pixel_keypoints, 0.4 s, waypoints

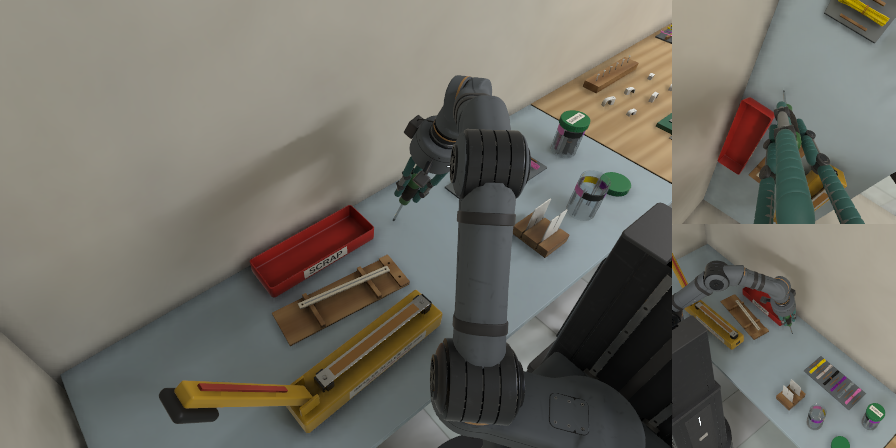R 164 -77 1095, -21 46 87, 94 -16 31, 34. Base. Camera 924, -4 -66 -75

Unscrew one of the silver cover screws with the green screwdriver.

R586397506563451506579446500 B500500500
